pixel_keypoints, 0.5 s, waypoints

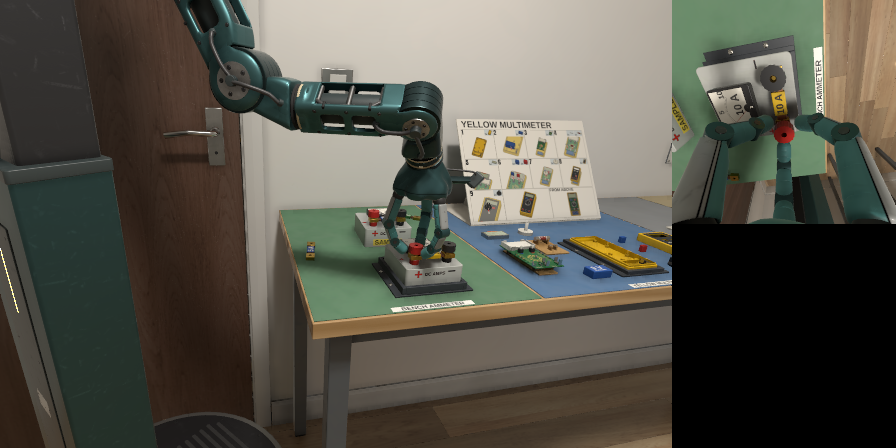R 142 38 693, -3 94 33, -45 29 -85, 30, tips 0 -23 152, 20 12 152, -20 12 152. Base. Camera 352, 3 -94 -34

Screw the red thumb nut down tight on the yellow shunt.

R585432498570525492588537508t500503500i497498500m504498500 B500500500
